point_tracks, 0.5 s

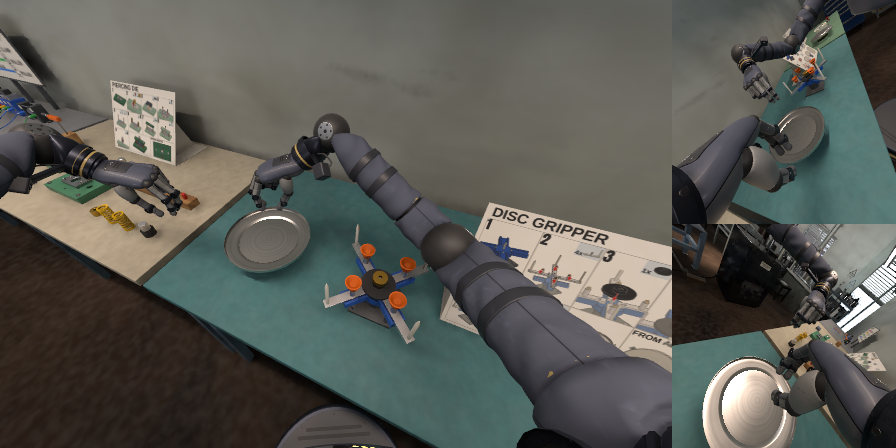R -155 -46 562, -24 69 68, -97 -11 -23, 22, tips 15 28 125, 24 65 125, 6 65 125, -10 40 66, -21 39 60. L -400 -32 549, 24 66 71, -97 23 12, 22, tips 15 -28 124, 23 -65 126, 6 -66 126, -10 -40 66, -21 -39 59. Base. Head -3 46. Camera 583, 0 -69 -72
0: (273.5, 160.4, 0.480)
1: (279.3, 205.0, 0.567)
2: (261.1, 202.7, 0.557)
3: (0.015, 0.028, 0.125)
4: (0.024, 0.065, 0.125)
5: (0.006, 0.065, 0.125)
6: (-0.010, 0.040, 0.066)
7: (-0.021, 0.039, 0.060)
10: (118.7, 166.7, 0.464)
11: (156.7, 211.3, 0.552)
12: (172.6, 207.1, 0.547)
13: (0.015, -0.028, 0.124)
14: (0.023, -0.065, 0.126)
15: (0.006, -0.066, 0.126)
16: (-0.010, -0.040, 0.066)
17: (-0.021, -0.039, 0.059)
base: (0.000, 0.000, 0.000)
head: (-0.052, 0.803)

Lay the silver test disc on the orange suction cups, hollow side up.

0: (272.8, 160.7, 0.479)
1: (278.8, 205.3, 0.566)
2: (260.6, 203.0, 0.556)
5: (0.006, 0.065, 0.126)
10: (117.8, 167.1, 0.463)
11: (156.1, 211.7, 0.551)
12: (172.1, 207.4, 0.546)
14: (0.024, -0.065, 0.126)
15: (0.006, -0.065, 0.126)
base: (0.000, 0.000, -0.137)
head: (-0.051, 0.803)
